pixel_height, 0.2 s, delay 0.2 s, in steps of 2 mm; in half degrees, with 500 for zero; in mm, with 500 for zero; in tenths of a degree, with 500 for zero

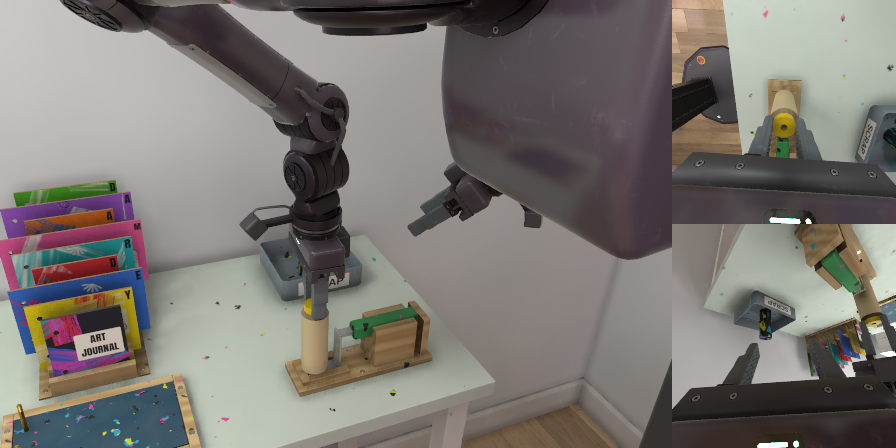R 150 448 845, -66 70 27, -38 0 -93, 64. L -16 519 709, 0 100 0, -33 0 95, 27. Base. Camera 1458, 1 48 88, 100 -3 0

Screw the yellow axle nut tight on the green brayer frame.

R423217505500500500500 L314302469500580500511 B500500500
